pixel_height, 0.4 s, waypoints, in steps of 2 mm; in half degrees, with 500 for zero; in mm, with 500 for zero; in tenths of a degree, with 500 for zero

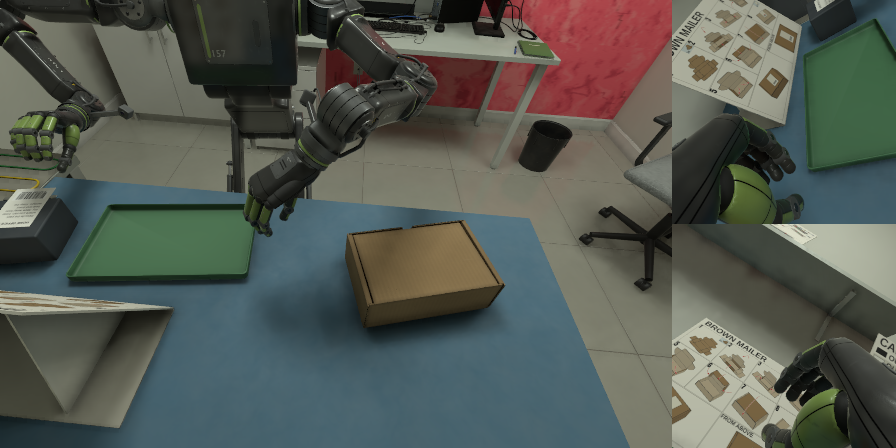R -531 409 531, 16 43 -89, 8 -90 -42, 31, tips 15 24 124, 21 70 125, 4 70 125, -13 70 122, -27 73 109. L -93 426 412, -8 100 1, 91 7 40, 20, tips 15 -29 124, 21 -64 125, 4 -65 125, -12 -65 122, -27 -67 109. Base. Camera 1367, 3 73 68, 100 -4 0

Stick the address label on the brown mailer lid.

R037154462491507497501t500500500i500500500r500500500l500500500 L273215470500500500499t500500500i500500500m500500500r500500500l500500500 B500500500
